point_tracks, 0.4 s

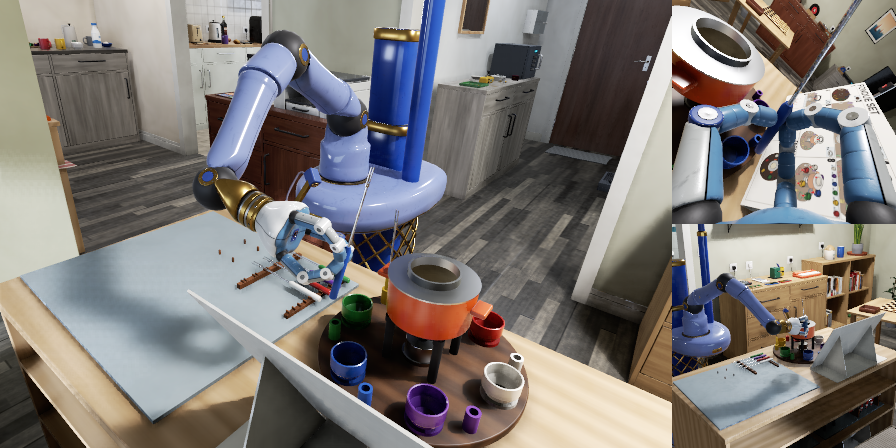R 13 56 612, 83 46 -33, -45 20 -87, 6, tips 0 -16 132, 9 6 131, -3 6 132. Base. Camera 531, 6 -90 -44
0: (278.5, 223.7, 0.651)
1: (348.1, 259.6, 0.623)
2: (340.0, 264.7, 0.601)
3: (0.000, -0.016, 0.132)
4: (0.009, 0.006, 0.131)
5: (-0.003, 0.006, 0.132)
base: (0.000, 0.000, 0.000)

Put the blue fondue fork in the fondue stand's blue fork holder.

0: (295.3, 277.6, 0.619)
1: (369.5, 311.7, 0.572)
2: (361.7, 319.4, 0.557)
3: (0.000, -0.004, 0.124)
4: (-0.004, -0.002, 0.120)
5: (0.010, -0.006, 0.118)
